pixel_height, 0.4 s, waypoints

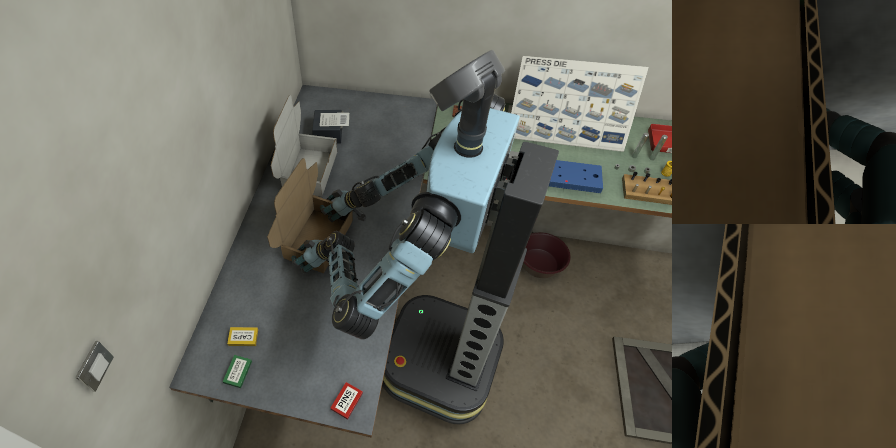R -119 1427 1159, -65 70 31, -43 0 -90, 5, tips 19 -14 128, 19 7 125, -19 6 129, -19 -14 128. L -206 1428 957, -63 72 29, -42 0 -91, 5, tips 19 12 127, 19 -9 126, -19 -8 129, -19 11 129. Base. Camera 1462, -5 79 61, 100 6 0

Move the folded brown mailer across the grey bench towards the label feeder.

R326209030500501501495t500508497i500494496m500476485r500518491 L300258029500499499495t500492497i500506497m500523486r500478488 B500500500
